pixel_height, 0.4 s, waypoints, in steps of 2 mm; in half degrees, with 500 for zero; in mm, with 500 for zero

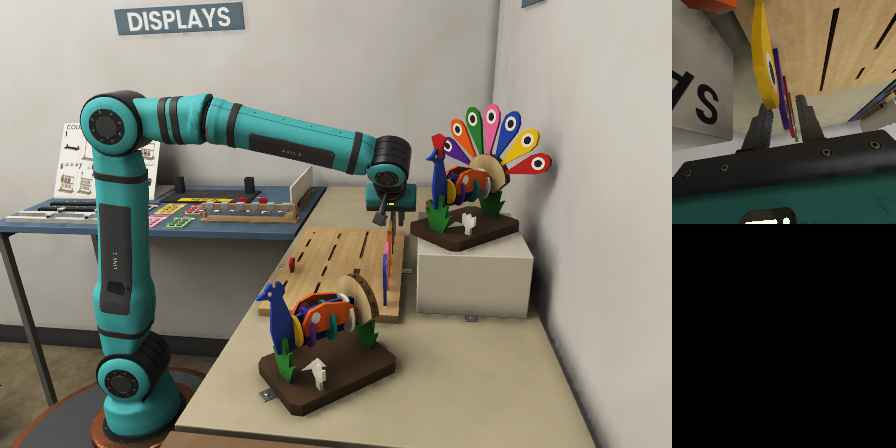R 122 394 1076, 10 79 61, -99 0 16, 30. Camera 1351, -1 35 94, 100 4 0

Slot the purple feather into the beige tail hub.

R391219478500500500470
